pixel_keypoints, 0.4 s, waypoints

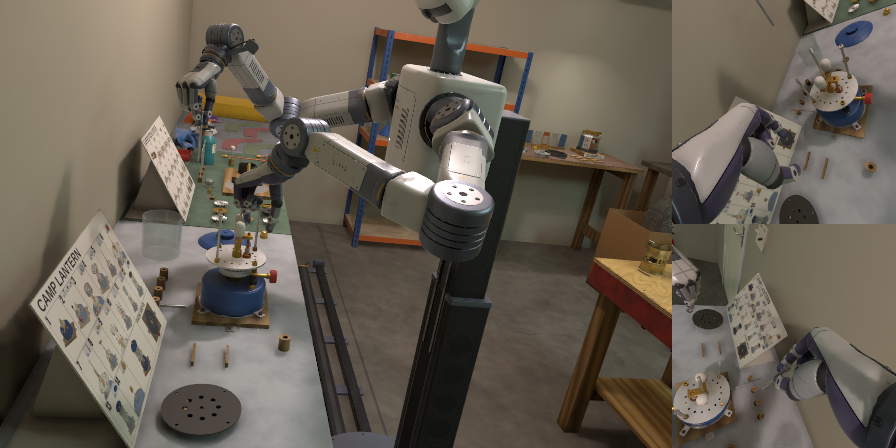R -314 -241 1366, -1 98 18, -53 15 -83, 0, tips 15 38 124, 16 55 125, 7 43 69, -10 41 61, -21 40 55. L -155 -7 1173, -15 93 33, 79 31 -53, 28, tips 15 -17 124, 15 -76 126, 6 -43 74, -10 -40 66, -21 -40 59. Base. Camera 1538, 15 -93 -33

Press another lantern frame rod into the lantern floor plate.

R412291452418372460413374453t501503499i500497499m500500500r500500500l500500500 L428407500429498501414489499t500500500i500500500m500500499r500500500l499500500 B500500500
